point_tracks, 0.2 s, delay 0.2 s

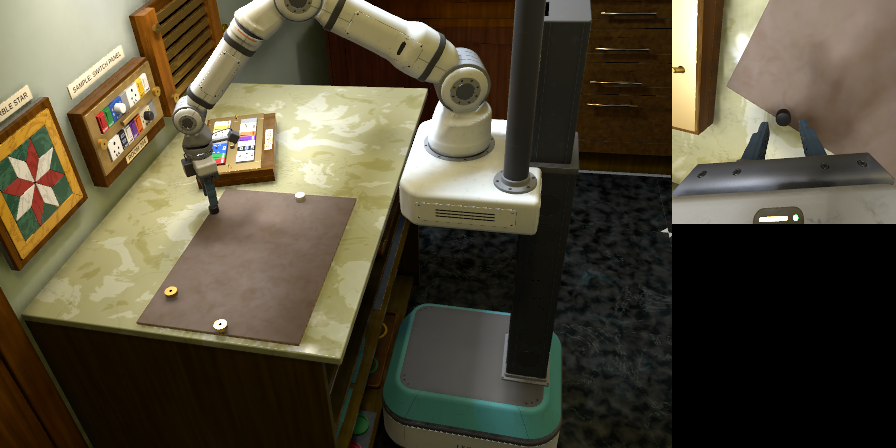R -310 -70 1604, 9 79 61, 42 52 -74, 41. Base. Camera 940, -9 -79 -60
0: (198.8, 153.1, 1.531)
1: (205.9, 188.7, 1.626)
2: (212.8, 200.8, 1.582)
base: (0.000, 0.000, 0.000)

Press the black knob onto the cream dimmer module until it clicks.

0: (199.4, 154.6, 1.535)
1: (206.5, 190.1, 1.630)
2: (213.4, 202.2, 1.585)
